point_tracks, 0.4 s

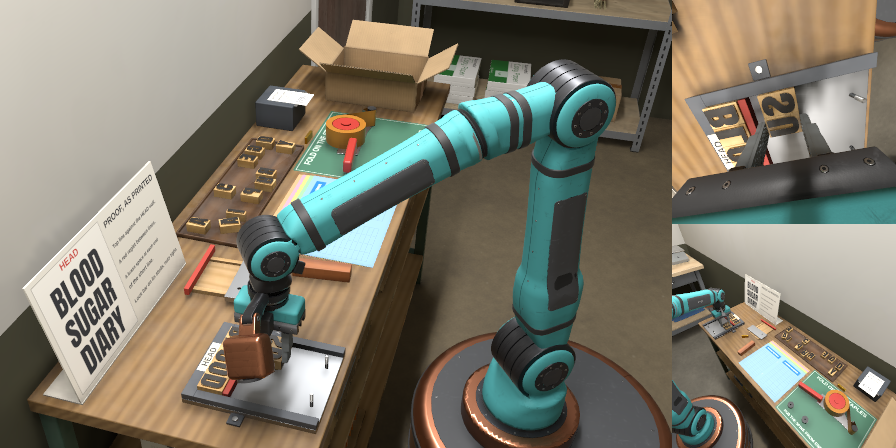R -113 222 1266, -3 82 57, 96 17 -21, 44. Camera 942, 2 -82 -57
0: (268.4, 297.5, 1.198)
1: (253.1, 346.4, 1.272)
2: (287.7, 354.0, 1.259)

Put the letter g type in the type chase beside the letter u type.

0: (268.8, 296.6, 1.199)
1: (249.5, 344.6, 1.275)
2: (292.2, 353.9, 1.259)
